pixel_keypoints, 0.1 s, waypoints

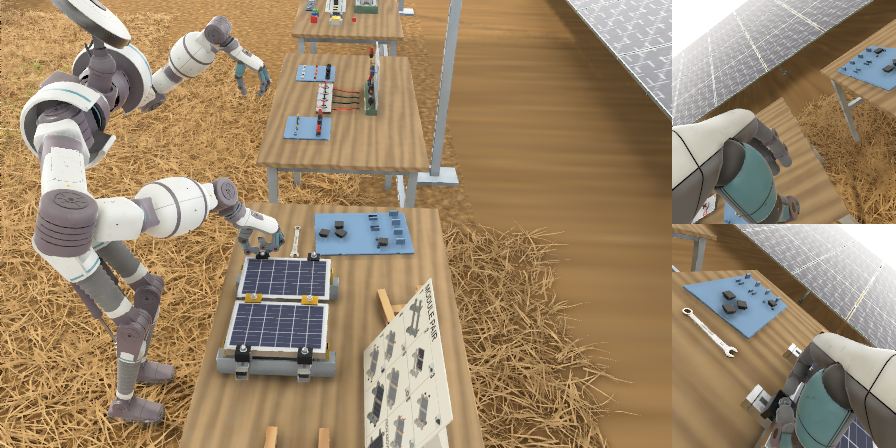R -214 88 1844, -3 83 55, 98 -8 17, 6, tips 24 39 133, 26 77 135, 9 55 86. L -319 -509 2404, -2 82 57, -100 -3 2, 40, tips 21 -28 153, 33 -89 155, 9 -88 155. Base. Camera 1232, 2 -83 -56

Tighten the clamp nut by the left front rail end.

R425492500423547496431538506t500500500i500500500m500500505 L414255500410300500423300500t500500500i501499500 B500500500
